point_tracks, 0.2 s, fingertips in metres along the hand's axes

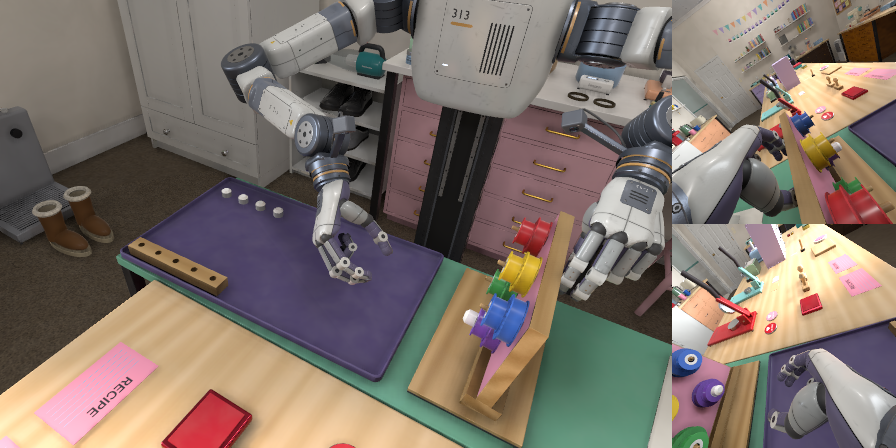R 57 56 667, 73 69 0, -63 67 -39, 40, tips 15 19 124, 24 74 125, 6 75 125, -10 40 66, -21 39 60. L 298 68 554, -31 85 42, 43 -26 86, 46, tips 15 -16 124, 25 -77 125, 7 -77 125, -10 -40 66, -21 -39 59. Base. Camera 535, 6 -79 -60
0: (315.2, 206.0, 0.667)
1: (384.1, 246.5, 0.679)
2: (360.5, 274.2, 0.656)
3 thumb: (0.015, 0.019, 0.124)
4 index: (0.024, 0.074, 0.125)
5 middle: (0.006, 0.075, 0.125)
6 ring: (-0.010, 0.040, 0.066)
7 little: (-0.021, 0.039, 0.060)
10: (627.2, 193.5, 0.504)
11: (570.3, 267.9, 0.582)
12: (572.0, 287.4, 0.525)
13 thumb: (0.015, -0.016, 0.124)
14 index: (0.025, -0.077, 0.125)
15 middle: (0.007, -0.077, 0.125)
16 ring: (-0.010, -0.040, 0.066)
17 little: (-0.021, -0.039, 0.059)
base: (0.000, 0.000, 0.000)

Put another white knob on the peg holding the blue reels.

0: (304.8, 184.6, 0.680)
1: (365.6, 230.8, 0.708)
2: (341.4, 255.2, 0.684)
3 thumb: (0.014, 0.020, 0.125)
7 little: (-0.022, 0.039, 0.059)
10: (627.0, 193.4, 0.504)
11: (570.2, 267.9, 0.582)
12: (571.8, 287.4, 0.525)
13 thumb: (0.015, -0.015, 0.125)
14 index: (0.023, -0.077, 0.125)
